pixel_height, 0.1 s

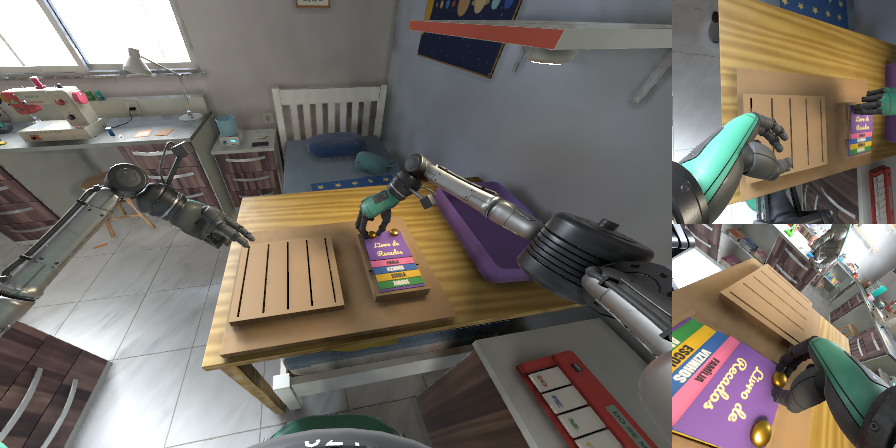R 107 471 462, 0 100 -1, -99 0 -14, 21, tips 15 27 124, 24 64 125, 6 61 126, -10 40 66, -21 39 59. L -206 369 342, 82 45 -35, 11 -73 -67, 21, tips 11 -37 124, 21 -80 125, 4 -67 125, -10 -40 66, -22 -39 59. Base. Head -2 41. Camera 557, 0 69 73, 100 0 0

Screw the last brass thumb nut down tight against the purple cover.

R372232085501536500483t501513498i500495499m500498498r500500498l500500498 L243238188t500500500i499500500m500500500r500500500l500500501 B500500500
